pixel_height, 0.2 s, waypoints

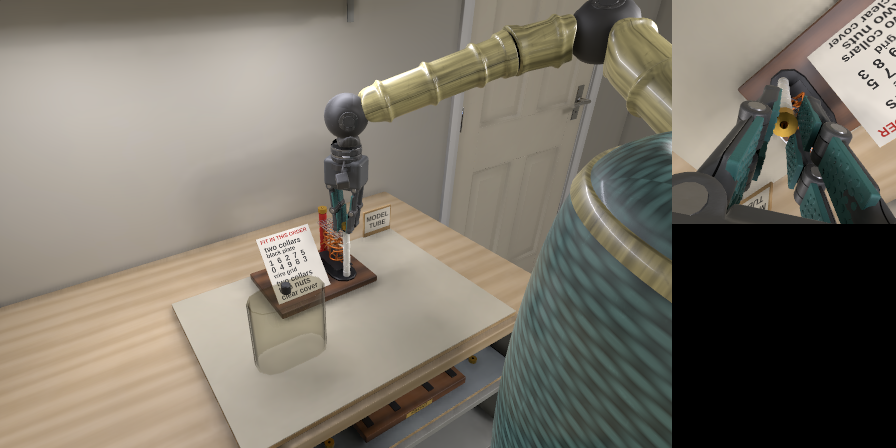R 13 467 855, -1 100 0, -91 -1 41, 17. Base. Camera 648, -1 49 87, 100 2 0

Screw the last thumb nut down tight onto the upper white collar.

R345220180500534500491 B500500500
